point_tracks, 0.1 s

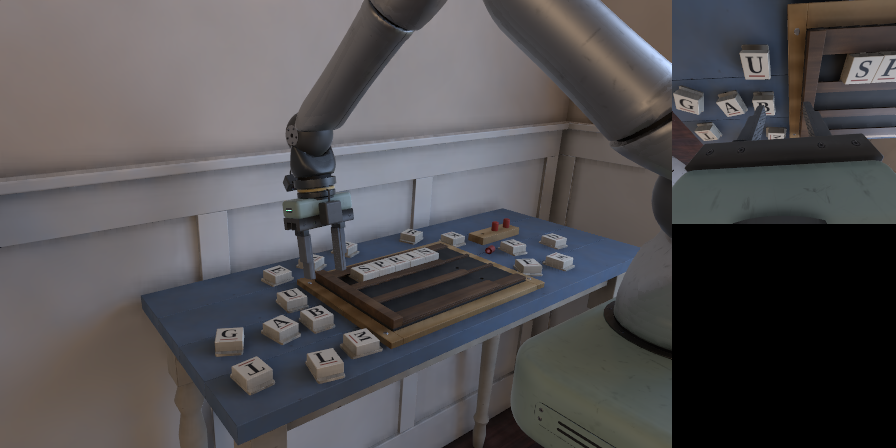R -19 73 845, 11 98 15, 79 -18 58, 54. Base. Camera 1212, 1 -95 -31
0: (315.9, 195.9, 0.826)
1: (306.0, 271.3, 0.823)
2: (341.2, 261.3, 0.866)
base: (0.000, 0.000, 0.000)

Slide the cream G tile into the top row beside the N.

0: (285.5, 204.8, 0.779)
1: (280.4, 285.3, 0.778)
2: (307.8, 269.7, 0.837)
